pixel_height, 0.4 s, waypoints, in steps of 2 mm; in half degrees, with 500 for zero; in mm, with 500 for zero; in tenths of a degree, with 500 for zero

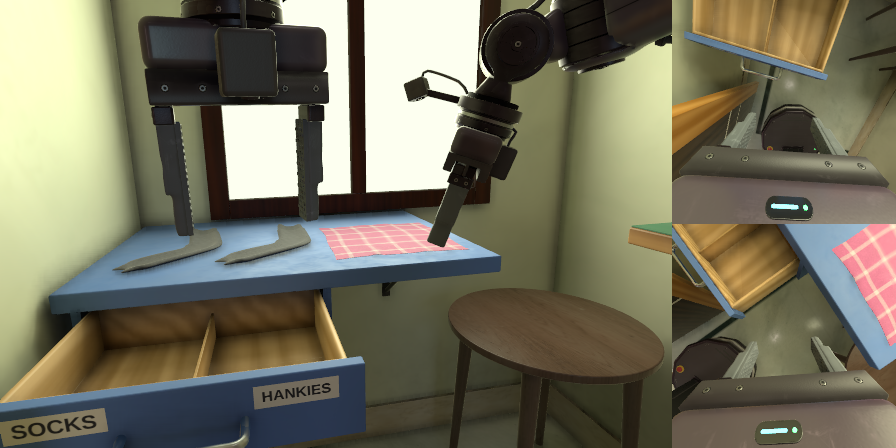R 130 105 473, -29 94 16, 33 -5 94, 76. L -65 46 279, -1 100 8, 93 -2 36, 79. Base. Camera 941, -1 21 98, 100 3 0

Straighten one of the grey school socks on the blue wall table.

R441224418500500500457 L250276419513507502468
